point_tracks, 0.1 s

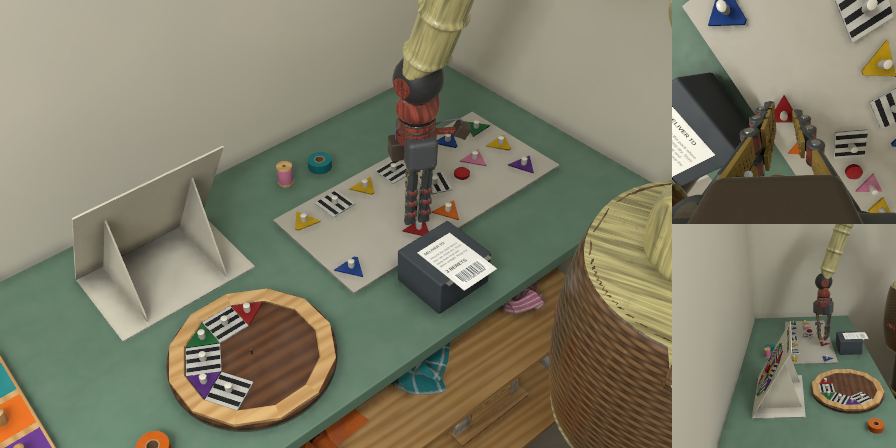R 144 -30 1492, 4 73 68, -20 -66 73, 24. Camera 1066, -5 -73 -68
0: (414.9, 155.0, 1.410)
1: (416.5, 214.3, 1.476)
2: (410.1, 199.0, 1.507)

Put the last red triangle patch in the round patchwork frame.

0: (417.0, 154.9, 1.412)
1: (418.6, 213.9, 1.478)
2: (412.4, 198.5, 1.509)
